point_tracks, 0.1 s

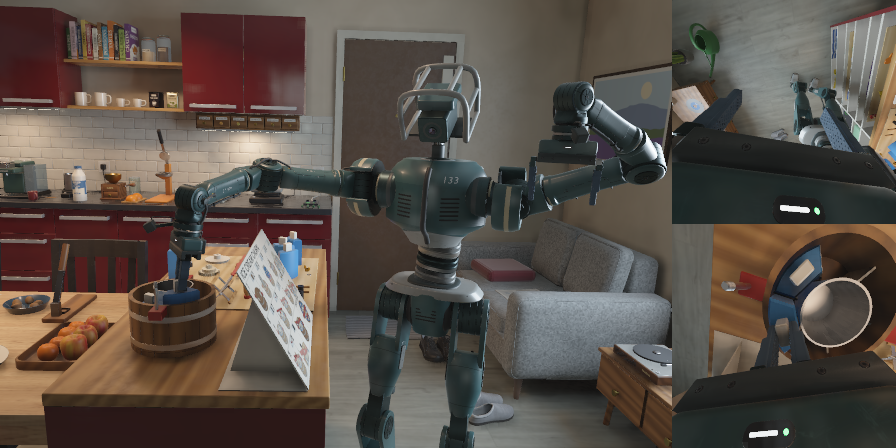R -375 144 1187, -16 98 12, -53 -19 83, 15. L 487 -58 1062, -3 98 20, -91 -11 40, 110. Base. Camera 564, 3 -98 -20
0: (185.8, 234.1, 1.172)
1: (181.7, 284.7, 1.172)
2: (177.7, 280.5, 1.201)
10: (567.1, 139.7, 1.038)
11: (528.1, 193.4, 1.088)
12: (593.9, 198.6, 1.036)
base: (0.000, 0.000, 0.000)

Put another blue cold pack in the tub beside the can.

0: (186.1, 243.4, 1.177)
1: (181.2, 293.0, 1.183)
2: (178.9, 290.4, 1.200)
10: (567.1, 139.6, 1.038)
11: (528.2, 193.3, 1.088)
12: (593.9, 198.5, 1.037)
